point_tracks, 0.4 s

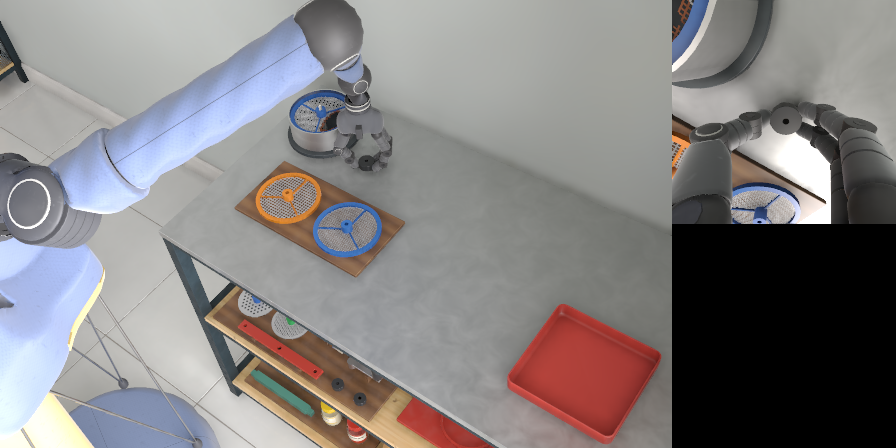R 73 -157 2029, 12 64 75, 99 -3 -14, 31, tips 0 -27 176, 15 27 178, -15 27 178. Base. Camera 1458, -12 -65 -75
0: (359.7, 124.3, 1.938)
1: (354.2, 160.2, 2.032)
2: (374.7, 159.4, 2.025)
3: (0.000, -0.027, 0.176)
4: (0.015, 0.027, 0.178)
5: (-0.015, 0.027, 0.178)
base: (0.000, 0.000, 0.000)

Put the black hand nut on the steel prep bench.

0: (359.1, 118.5, 1.924)
1: (351.6, 155.0, 2.018)
2: (376.1, 154.1, 2.010)
3: (0.000, -0.031, 0.176)
4: (0.015, 0.032, 0.178)
5: (-0.015, 0.032, 0.178)
